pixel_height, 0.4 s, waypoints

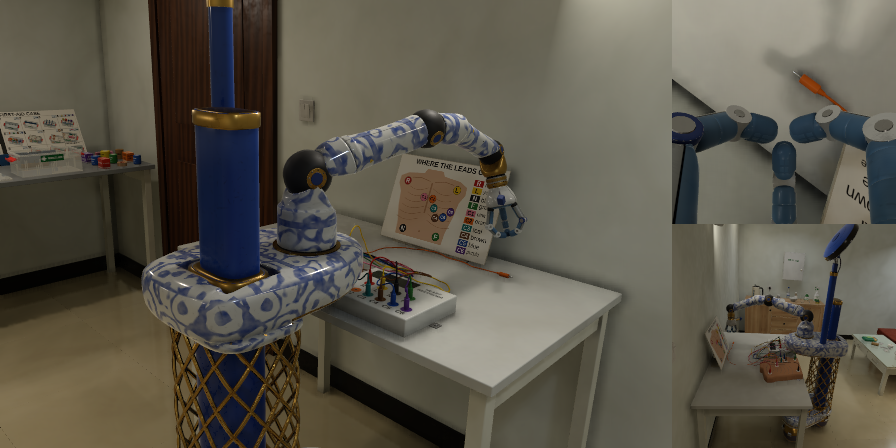R 515 493 1623, 24 94 -23, -69 33 64, 12, tips 0 -14 132, 12 7 133, -12 7 133. Base. Camera 614, 1 28 96, 100 -3 0

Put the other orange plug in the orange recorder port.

R505273010485500484501t500500500i500500500m500500500 B500500500
